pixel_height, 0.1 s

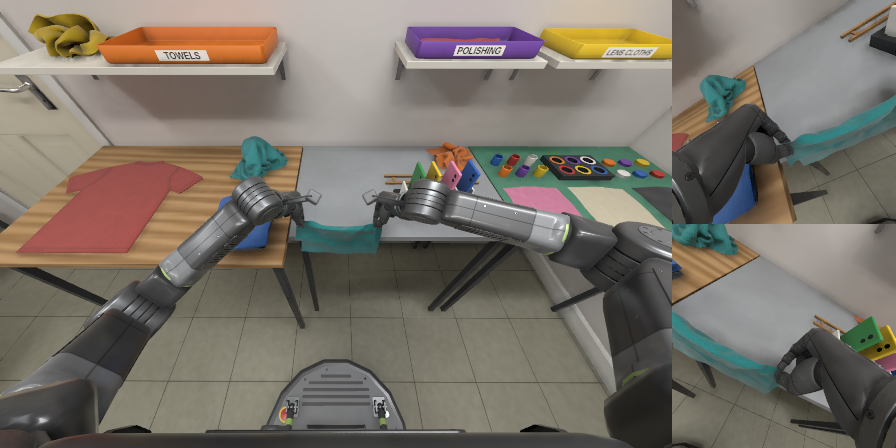R 115 490 403, -21 98 0, 0 -1 100, 0, tips 16 39 123, 16 54 124, 7 45 63, -10 43 56, -22 42 51. L -99 490 404, 17 98 0, 0 0 -100, 0, tips 15 -40 126, 16 -54 126, 6 -45 63, -10 -43 56, -22 -42 51. Base. Head 0 47. Camera 564, 0 78 63, 100 0 0

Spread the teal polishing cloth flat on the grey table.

R374218060497500500500t500508497i501493497m500499500r500500500l500500500 L301218060497500500500t501483494i503518493m500500500r499501500l501501500 B500500500
